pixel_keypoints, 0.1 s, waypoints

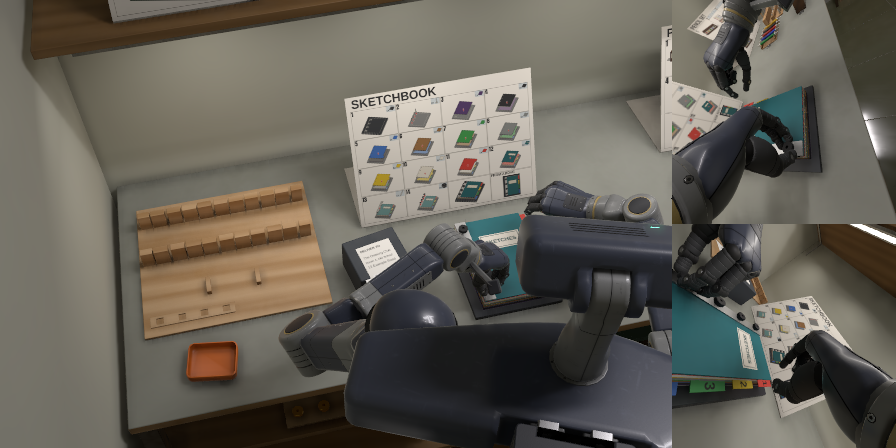R 430 -17 1707, -28 17 95, -87 -45 -17, 9, tips 15 30 124, 15 64 126, 6 44 74, -10 40 66, -21 39 60. L 311 129 1641, 4 64 77, -81 48 -35, 10, tips 20 -35 123, 24 -62 125, 6 -59 124, -10 -43 56, -22 -42 51. Base. Camera 1422, -4 -63 -77

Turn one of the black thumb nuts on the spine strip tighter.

R728470500t500500500i500500500m500500499r500500499l500500500 L655539500645595501652588499t498496499i499503499m500502500r500500500l501501501 B500500500
